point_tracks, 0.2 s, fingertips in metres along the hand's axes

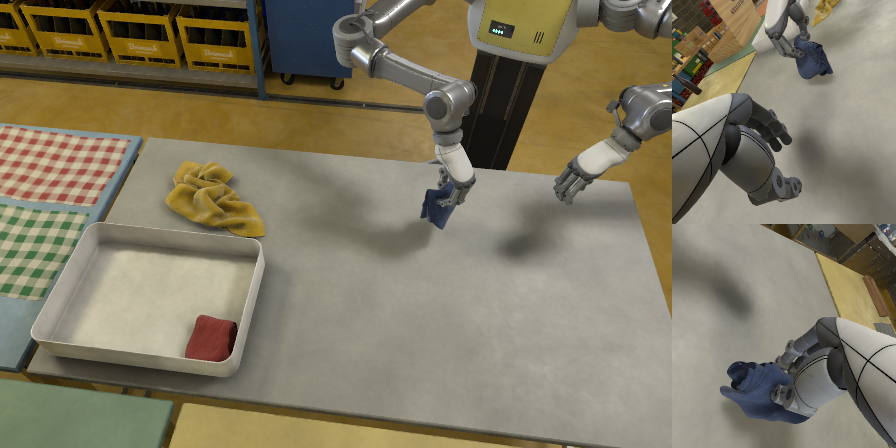R 266 -73 1226, -22 56 80, 57 74 -36, 8, tips 16 38 134, 28 61 135, 7 62 135, -12 60 132. L 562 -84 1204, -1 61 79, 90 -34 27, 44, tips 14 -21 134, 25 -81 135, 7 -81 135, -11 -82 131. Base. Camera 1065, 1 -62 -79
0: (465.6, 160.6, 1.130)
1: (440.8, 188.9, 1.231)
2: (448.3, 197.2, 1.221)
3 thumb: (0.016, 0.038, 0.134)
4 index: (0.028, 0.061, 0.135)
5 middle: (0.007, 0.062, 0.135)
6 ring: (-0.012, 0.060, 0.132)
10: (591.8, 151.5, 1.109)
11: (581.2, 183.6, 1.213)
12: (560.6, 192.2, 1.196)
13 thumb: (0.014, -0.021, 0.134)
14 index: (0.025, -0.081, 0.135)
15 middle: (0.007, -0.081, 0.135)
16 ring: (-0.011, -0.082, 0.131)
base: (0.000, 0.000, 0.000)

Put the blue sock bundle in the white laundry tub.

0: (462.2, 153.0, 1.107)
1: (437.5, 182.5, 1.208)
2: (441.5, 189.1, 1.200)
3 thumb: (0.021, 0.074, 0.117)
4 index: (0.022, 0.043, 0.127)
5 middle: (0.006, 0.050, 0.130)
6 ring: (-0.012, 0.057, 0.131)
10: (591.7, 151.5, 1.109)
11: (581.4, 183.6, 1.213)
12: (560.6, 192.3, 1.196)
13 thumb: (0.013, -0.020, 0.134)
15 middle: (0.006, -0.081, 0.135)
